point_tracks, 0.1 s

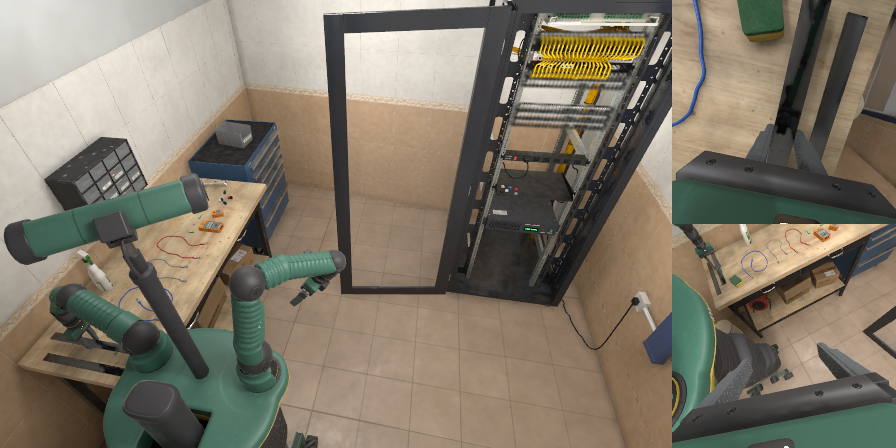R -122 245 1388, -45 48 75, 47 -59 66, 110. L -1101 533 1707, 6 74 67, -21 66 -72, 36. Base. Camera 2442, -5 -74 -67
0: (315.3, 277.5, 1.298)
1: (292.2, 302.6, 1.345)
2: (310.9, 277.7, 1.431)
10: (77.5, 326.3, 1.627)
11: (86.8, 346.7, 1.687)
12: (95.1, 335.8, 1.727)
base: (0.000, 0.000, 0.000)

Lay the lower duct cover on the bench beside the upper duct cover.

0: (315.5, 277.5, 1.298)
1: (292.3, 302.6, 1.345)
2: (311.0, 277.7, 1.431)
10: (80.6, 330.2, 1.645)
11: (92.3, 346.7, 1.718)
12: (95.3, 342.8, 1.732)
